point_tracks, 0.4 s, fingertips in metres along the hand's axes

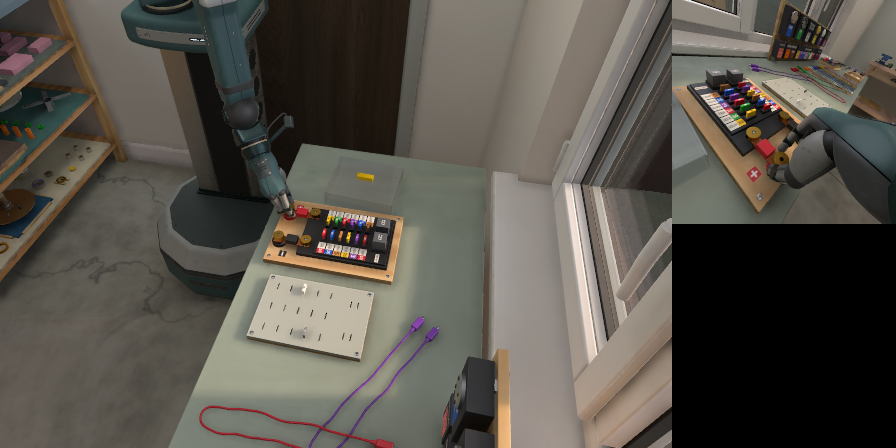R -104 -39 1115, 35 61 71, 12 72 -68, 12, tips 15 28 124, 16 66 125, 7 43 71. Base. Camera 1533, -1 -68 -73
0: (265.9, 170.3, 1.030)
1: (289.1, 201.3, 1.126)
2: (289.9, 211.0, 1.105)
3 thumb: (0.015, 0.028, 0.124)
4 index: (0.016, 0.066, 0.125)
5 middle: (0.007, 0.043, 0.071)
base: (0.000, 0.000, 0.000)

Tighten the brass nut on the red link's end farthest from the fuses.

0: (263.5, 165.5, 1.041)
1: (286.4, 196.6, 1.137)
2: (287.2, 206.1, 1.116)
4 index: (0.015, 0.065, 0.125)
5 middle: (0.007, 0.043, 0.073)
